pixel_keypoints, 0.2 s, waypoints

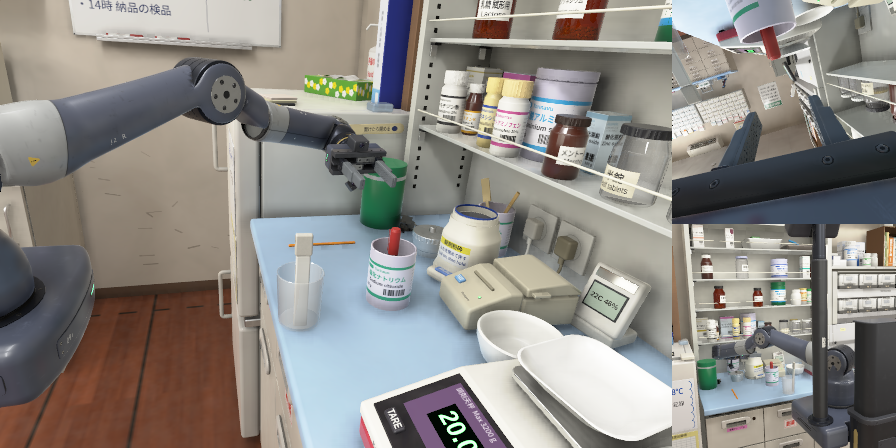R 73 -79 808, 36 53 -77, 93 -9 37, 54. Camera 425, 6 -92 -38

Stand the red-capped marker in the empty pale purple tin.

R512387503518428504554425504
